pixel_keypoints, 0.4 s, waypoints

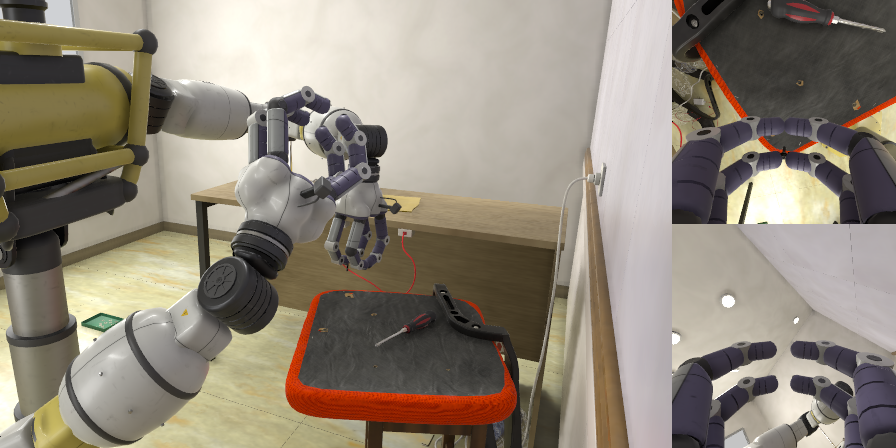R -17 -182 858, 34 -83 43, 73 53 43, 19, tips 29 -23 211, 29 22 211, -29 22 210, -29 -22 210. L 56 115 1402, -6 97 24, -59 16 -79, 0, tips 29 12 210, 29 -11 210, -29 -15 210, -29 15 210. Camera 1274, 1 -96 -28

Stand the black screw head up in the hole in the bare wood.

R462420500481326501496345499t500500500i500500500m500501500r500500500 L521527517517590520521588519t500499499i500501499m500502499r500498500
